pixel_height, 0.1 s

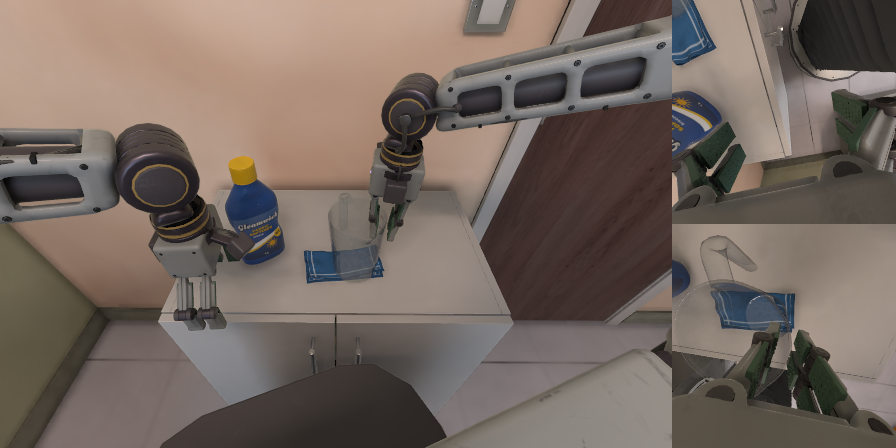R 92 401 412, -6 100 1, 99 6 -15, 21. L -188 407 269, 1 100 1, 6 1 -100, 112. Camera 541, 0 70 72, 100 0 0

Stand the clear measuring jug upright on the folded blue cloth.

R382224140500500500509 L217289134
